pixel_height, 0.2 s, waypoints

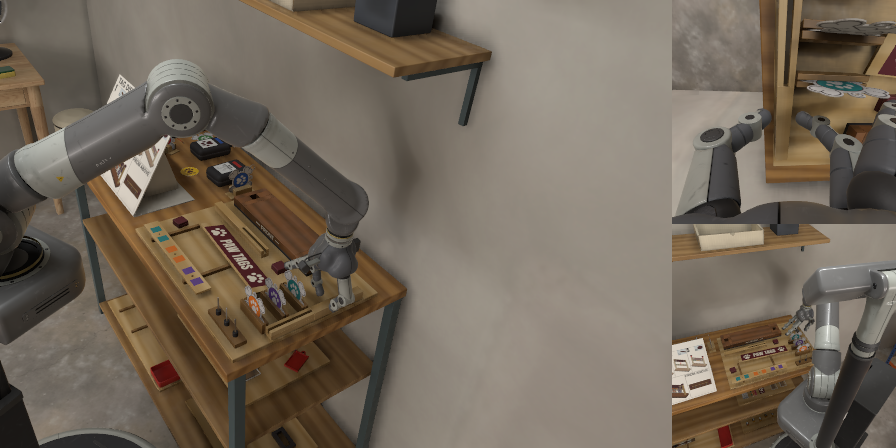R 67 871 965, -5 100 6, -61 -8 79, 33, tips 0 -30 175, 30 123 158, 0 27 178, -30 123 158. Base. Camera 937, 6 57 82, 99 -10 0

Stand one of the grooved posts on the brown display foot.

R325299050500500500501t500500500i500502498m500500500r500502498
